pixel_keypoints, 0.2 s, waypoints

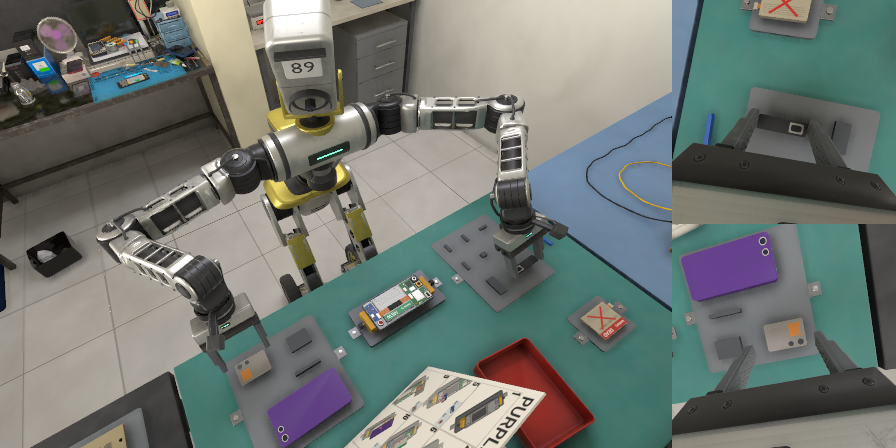R -187 261 703, 23 81 53, -85 44 -29, 82. L 454 94 827, 42 75 51, -83 55 -13, 68. Base. Camera 763, -7 -64 -76

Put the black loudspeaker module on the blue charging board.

R383631499430669500384711499 L659495457645570461680554443 B499500500
